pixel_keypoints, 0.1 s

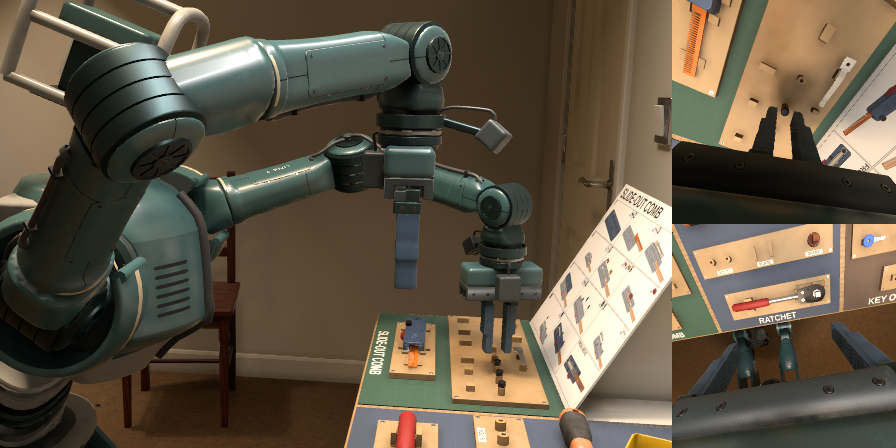R 71 39 821, -2 98 18, -8 17 -98, 110. L 239 178 1190, -2 98 18, 99 0 11, 18. Base. Camera 432, 2 -98 -18

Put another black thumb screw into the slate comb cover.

R572381501 L664565501672681501647682500
